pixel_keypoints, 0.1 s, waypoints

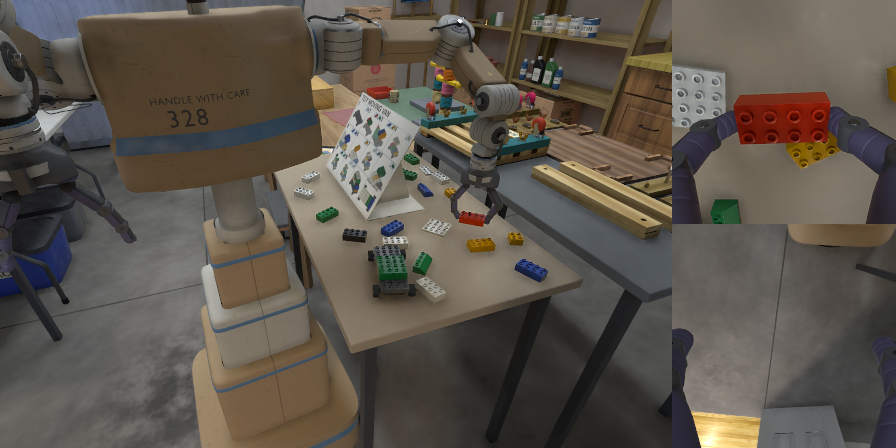R -366 33 518, 3 84 54, 92 -24 32, 126, tips 0 -74 146, 0 74 147. L 367 -20 1014, 3 84 54, 91 20 -37, 57, tips 0 36 146, 0 -37 146. Base. Camera 604, -3 -84 -54

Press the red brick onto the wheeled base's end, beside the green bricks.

R194414500172555500292514500 L626435439632502448607496439t500468490i500546481 B500500500
